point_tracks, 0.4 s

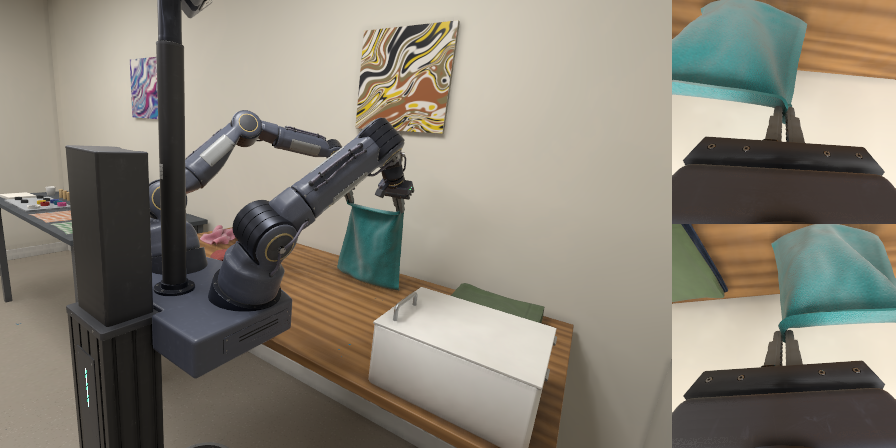R 231 -55 1314, 27 70 66, -82 -19 55, 5. L 54 -99 1433, 28 70 65, -81 -19 55, 5. Base. Camera 550, 8 -97 -23
0: (393.8, 181.8, 1.235)
1: (402.5, 208.4, 1.307)
2: (396.2, 207.2, 1.321)
10: (340.6, 173.5, 1.355)
11: (346.0, 197.3, 1.440)
12: (351.4, 198.3, 1.427)
base: (0.000, 0.000, 0.000)

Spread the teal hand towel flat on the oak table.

0: (393.4, 182.7, 1.234)
1: (402.2, 209.3, 1.306)
2: (395.9, 208.1, 1.319)
10: (340.1, 174.3, 1.354)
11: (345.6, 198.1, 1.439)
12: (350.9, 199.1, 1.426)
